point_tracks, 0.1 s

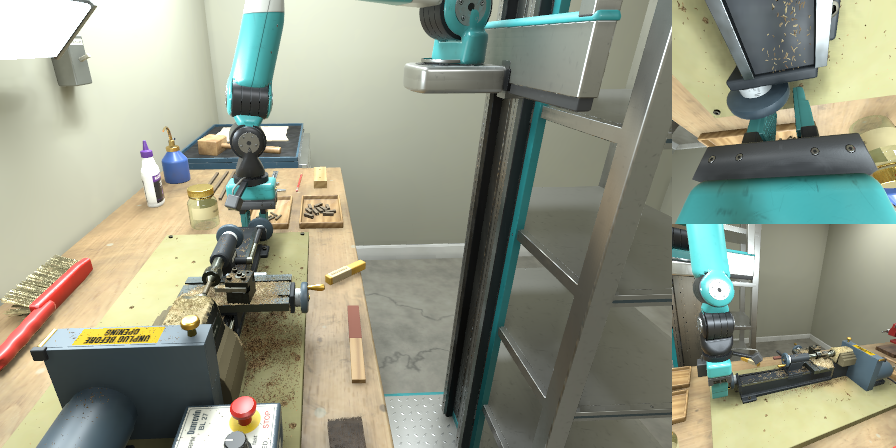R -171 7 862, 0 91 41, -100 2 -4, 24. Camera 385, 0 -91 -41
0: (249.6, 171.9, 0.813)
1: (265.1, 225.9, 0.863)
2: (244.4, 226.4, 0.861)

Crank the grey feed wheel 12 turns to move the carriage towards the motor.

0: (249.8, 172.5, 0.813)
1: (265.0, 226.5, 0.863)
2: (244.4, 226.9, 0.862)
